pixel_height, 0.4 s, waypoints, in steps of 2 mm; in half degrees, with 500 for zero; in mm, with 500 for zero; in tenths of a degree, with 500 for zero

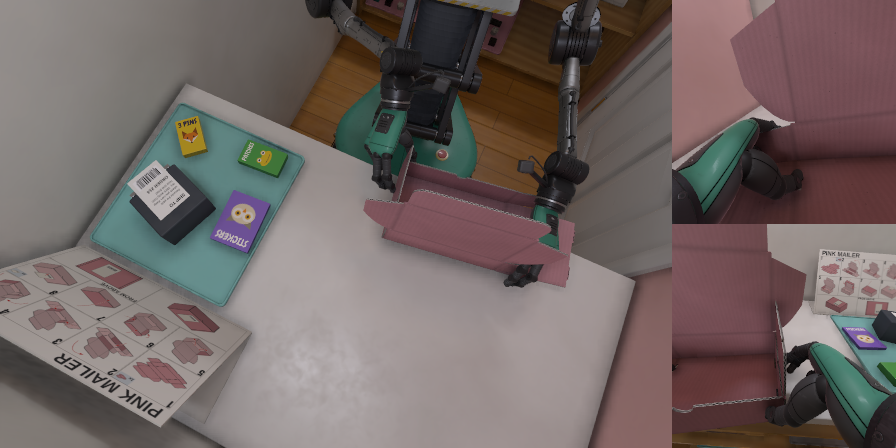R 133 832 360, 36 83 -43, -65 -11 -75, 62, tips 16 9 125, 23 89 126, 6 84 125, -10 41 64, -21 39 58. L 348 877 178, -51 77 -38, -8 40 91, 59, tips 24 -23 123, 25 -99 125, 6 -94 125, -10 -40 64, -22 -40 58. Base. Camera 1696, -1 96 29, 100 1 0

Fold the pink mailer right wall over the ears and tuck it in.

R400174431501501501466t500520497i500482499m500487498r500500497l501500497 L498262398502500499517t491518502i499504501m500500500r500500501l500500500 B500500500
